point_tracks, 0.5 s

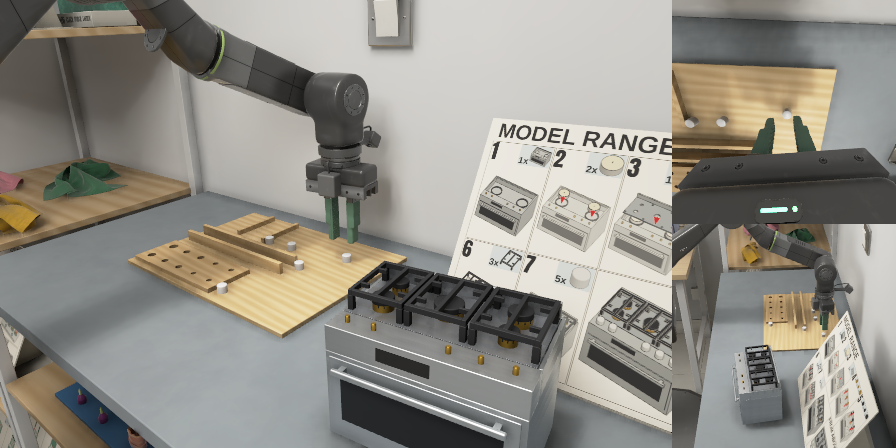R 12 16 887, 4 93 36, 83 17 -53, 26. Base. Camera 393, -4 -93 -36
0: (339.7, 163.0, 0.844)
1: (331.0, 229.9, 0.899)
2: (354.1, 234.7, 0.875)
base: (0.000, 0.000, 0.000)

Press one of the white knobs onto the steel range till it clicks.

0: (342.8, 181.6, 0.852)
1: (334.0, 246.8, 0.907)
2: (357.0, 252.1, 0.883)
